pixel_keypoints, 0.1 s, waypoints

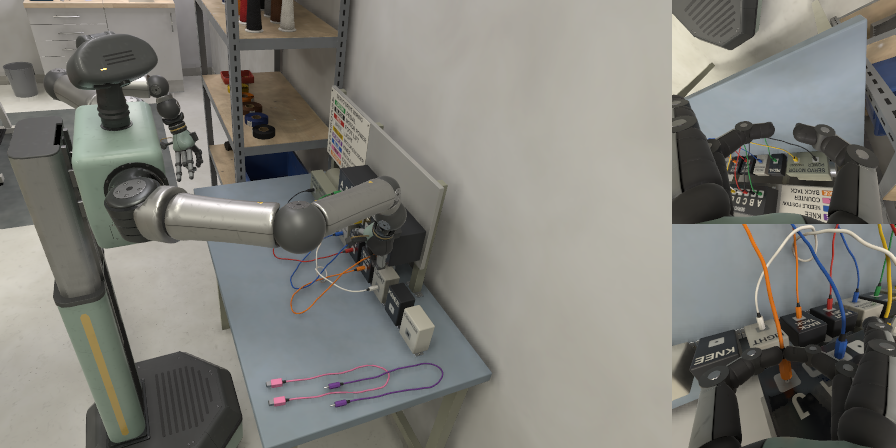R 102 92 1323, -13 49 86, -29 -85 44, 0, tips 0 -11 130, 23 88 140, 0 7 132, -23 87 140. L -510 -203 1690, 29 85 44, 14 -50 86, 18, tips 0 19 129, 23 -101 131, 0 -17 130, -23 -96 135. Base. Camera 1020, 8 -81 -59

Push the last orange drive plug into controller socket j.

R546515500538548501536538500t500510493i500498501m500484489r500499500 L347371500t500499499i500497497m500500500r500495496 B501500500
